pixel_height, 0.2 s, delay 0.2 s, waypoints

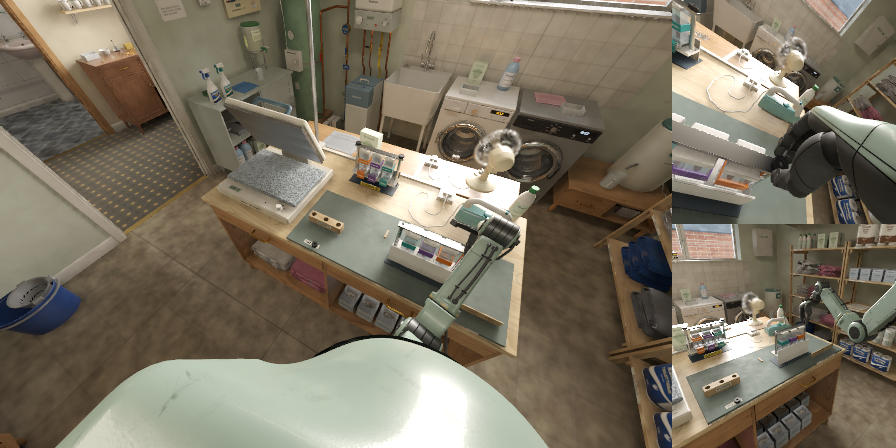R 470 692 456, 0 100 1, 69 -1 72, 19, tips 19 35 149, 31 73 150, 8 74 150, -13 50 69. Base. Camera 944, 0 78 63, 100 0 0

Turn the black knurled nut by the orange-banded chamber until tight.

R469247253499537500485t504529489i497484494m499484493r500501499 B499500500
